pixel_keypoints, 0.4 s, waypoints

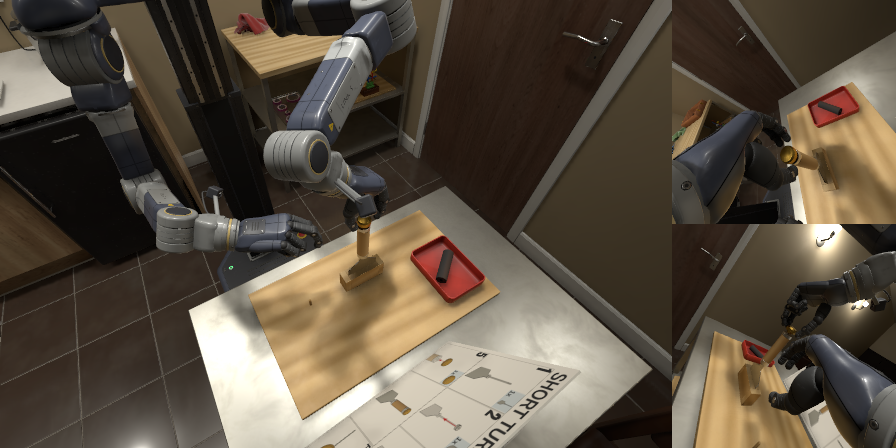R -66 45 666, 60 46 65, 79 -43 -43, 44, tips 15 17 125, 24 76 126, 6 76 126, -10 40 66, -21 39 60. L 54 -11 622, 4 63 78, -75 53 -39, 38, tips 15 -21 124, 24 -73 125, 7 -73 125, -10 -40 66, -22 -39 60. Base. Camera 1521, -4 -62 -78

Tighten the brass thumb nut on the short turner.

R424490500455541502480520498t500500500i500500500r500500500l501500499 L529420496518507489535474505t500500500m500500500r500500500l500500500 B500500500
